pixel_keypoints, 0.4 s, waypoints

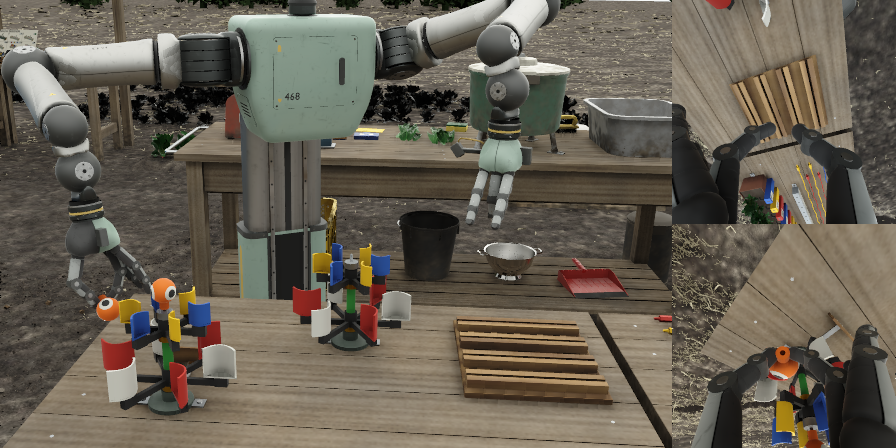R -425 133 1340, 13 97 19, 74 -22 63, 10, tips 0 -16 144, 23 86 142, 0 12 146, -23 79 144. L 307 -21 1395, -1 95 31, 45 -27 85, 18, tips 0 18 145, 23 -102 129, 0 -17 147, -23 -101 131. Base. Camera 1550, 1 -95 -31

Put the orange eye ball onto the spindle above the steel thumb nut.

R264447468289543469298537465t500512495i500503498m500482491r500499501 L664390500662478502657487498t500500500i500501501m500500500r500498498 B500500500
